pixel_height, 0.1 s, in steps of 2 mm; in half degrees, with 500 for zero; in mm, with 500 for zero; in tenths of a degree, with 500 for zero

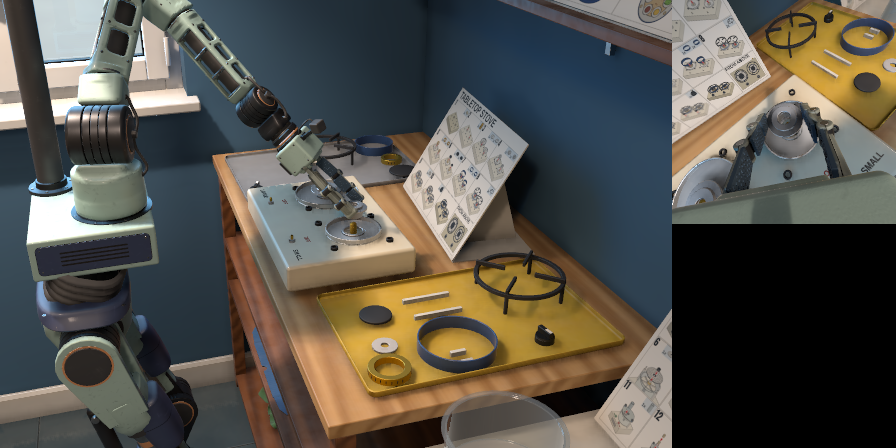R 24 696 1520, 69 70 -16, -23 0 -97, 58. Base. Camera 1667, 0 44 90, 100 1 0

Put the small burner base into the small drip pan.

R349203483500500500491 B500500500
